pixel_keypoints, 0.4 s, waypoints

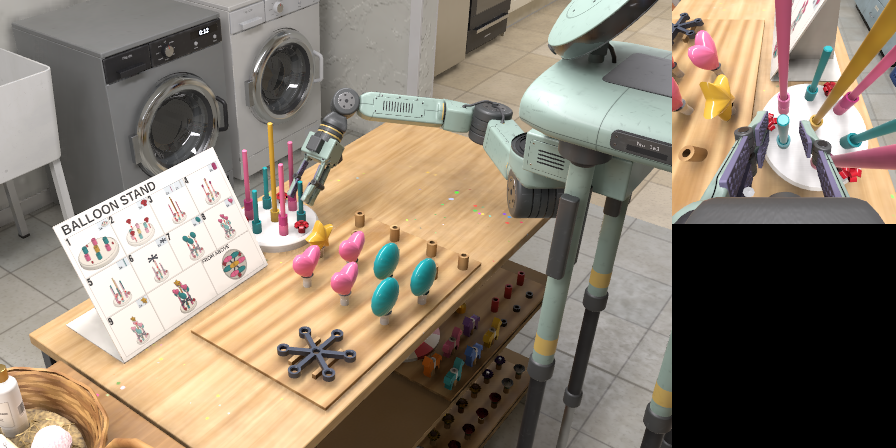R -84 -75 1897, -43 90 -8, -79 -33 52, 39. Base. Camera 1068, -1 -84 -54

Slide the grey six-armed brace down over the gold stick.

R487357481 B500500500
